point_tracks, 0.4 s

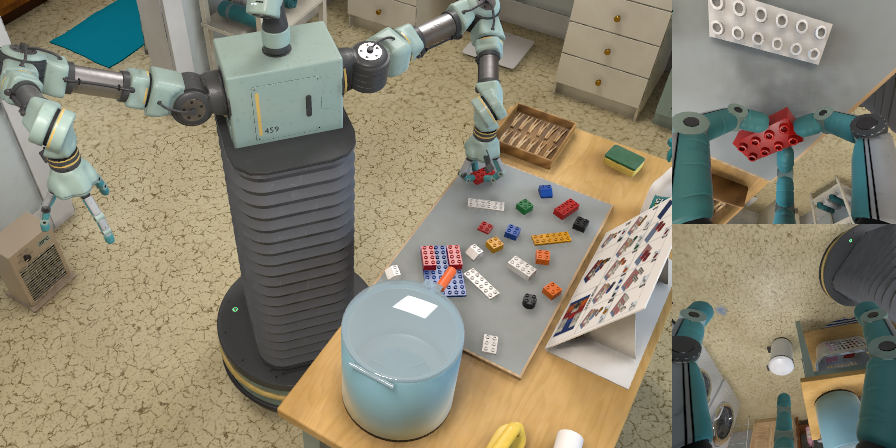R -511 -14 1516, 2 68 73, 96 -21 18, 142, tips 0 -82 147, 71 41 147, -71 41 147. L 385 -127 2020, 1 68 73, -84 40 -36, 30, tips 0 19 131, 22 -12 132, -22 -11 132. Base. Camera 1426, -1 -69 -73
0: (69.1, 173.1, 1.428)
1: (44.5, 224.5, 1.501)
2: (125.4, 207.9, 1.530)
3: (0.000, -0.082, 0.147)
4: (0.071, 0.041, 0.147)
5: (-0.071, 0.041, 0.147)
10: (481.9, 142.9, 1.933)
11: (469.1, 180.0, 2.011)
12: (483.2, 173.1, 2.029)
13: (0.000, 0.019, 0.131)
14: (0.022, -0.012, 0.132)
15: (-0.022, -0.011, 0.132)
base: (0.000, 0.000, 0.000)

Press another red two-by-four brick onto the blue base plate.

0: (69.1, 173.6, 1.428)
1: (44.6, 224.9, 1.501)
2: (125.5, 208.4, 1.530)
10: (477.4, 170.7, 1.831)
11: (468.2, 208.5, 1.909)
12: (475.0, 200.7, 1.928)
13: (0.000, 0.016, 0.129)
14: (0.013, -0.009, 0.127)
15: (-0.013, -0.009, 0.127)
